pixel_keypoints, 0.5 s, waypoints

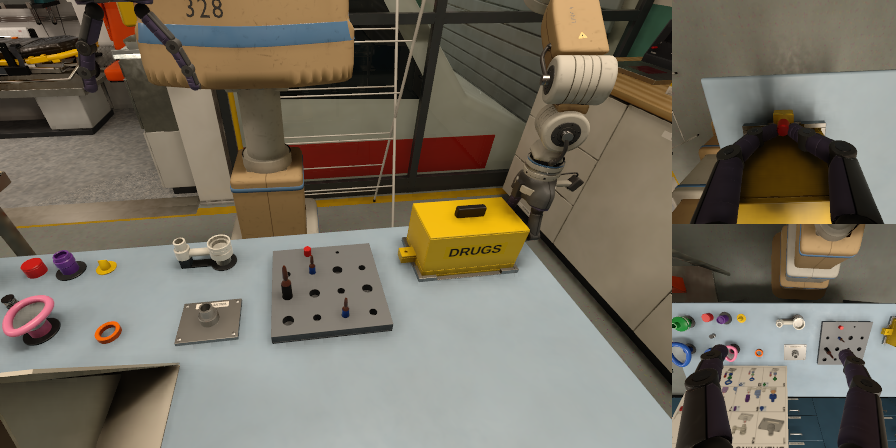R -285 -210 506, -1 77 63, 100 -5 7, 126, tips 0 -74 146, 0 74 147. L 362 24 705, -1 78 63, 13 62 -77, 7, tips 0 11 144, 0 -12 145. Base. Camera 505, 1 -78 -63

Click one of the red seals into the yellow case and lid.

R272142499 L693450513675527516669518508t500470481i500546466 B500500500
